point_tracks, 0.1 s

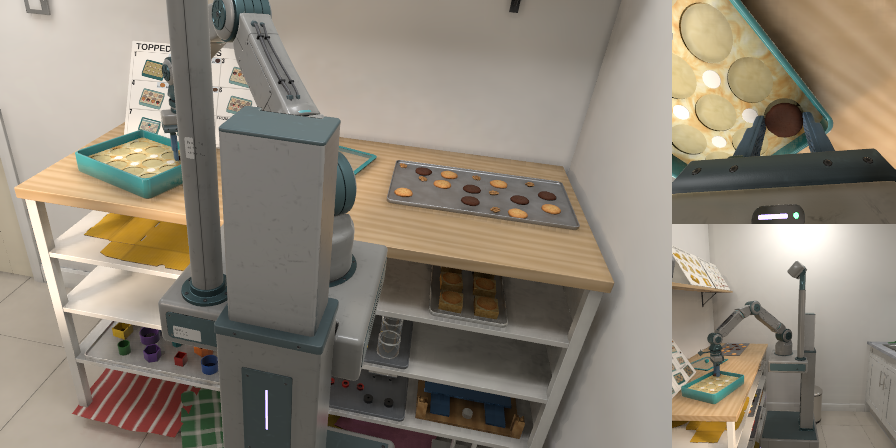R -400 -187 1419, -6 86 51, 92 -15 37, 47. Base. Camera 630, 6 -86 -50
0: (182.8, 110.2, 1.358)
1: (173.5, 154.7, 1.406)
2: (199.1, 152.1, 1.431)
base: (0.000, 0.000, 0.000)

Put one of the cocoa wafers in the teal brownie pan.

0: (183.2, 113.0, 1.361)
1: (174.9, 157.1, 1.411)
2: (198.5, 154.8, 1.434)
